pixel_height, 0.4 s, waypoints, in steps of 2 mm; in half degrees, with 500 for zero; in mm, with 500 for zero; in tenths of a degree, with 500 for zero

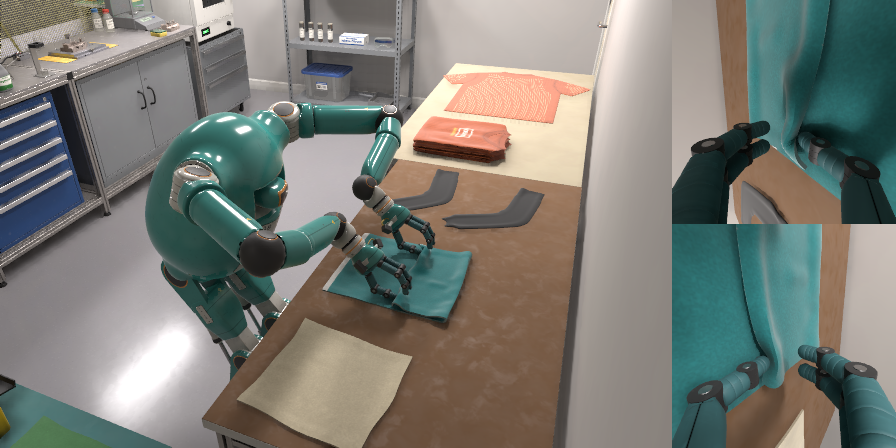R 135 882 1080, 69 64 -33, 58 -77 -27, 30, tips 0 -24 145, 12 23 146, -12 23 147. L 222 881 1274, 69 65 -33, -59 76 27, 30, tips 0 24 146, 12 -23 147, -12 -23 147. Base. Camera 1738, -1 53 85, 100 3 0

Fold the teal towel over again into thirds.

R359269446522500543500t500499500i500500500m500501500 L389225446521500542499t500500500i500500500m500500500 B500500500
